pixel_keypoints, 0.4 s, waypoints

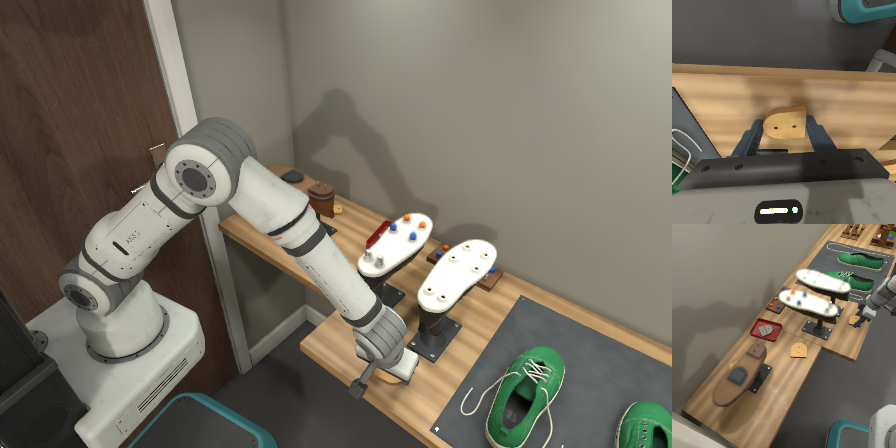R 114 303 862, 19 57 80, -84 -32 43, 61. Camera 778, -1 -80 -60

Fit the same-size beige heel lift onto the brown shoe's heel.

R548686496569727499538703494
